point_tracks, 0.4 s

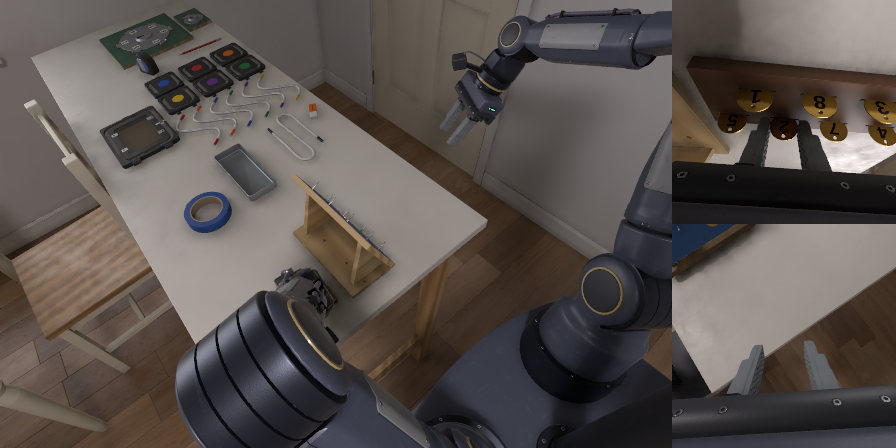R 253 -203 880, -41 60 69, -14 -78 60, 42. L -95 146 800, -22 16 96, -82 50 -27, 29. Camera 749, -10 -60 -80
0: (485.0, 86.1, 0.798)
1: (453.4, 140.6, 0.862)
2: (444.6, 122.7, 0.899)
10: (295.1, 295.8, 0.685)
11: (277.3, 301.9, 0.794)
12: (297.9, 288.5, 0.807)

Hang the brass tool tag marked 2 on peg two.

0: (485.1, 86.1, 0.798)
1: (453.4, 140.6, 0.862)
2: (444.7, 122.7, 0.899)
10: (291.7, 276.1, 0.646)
11: (279.7, 282.1, 0.759)
12: (288.4, 276.2, 0.764)
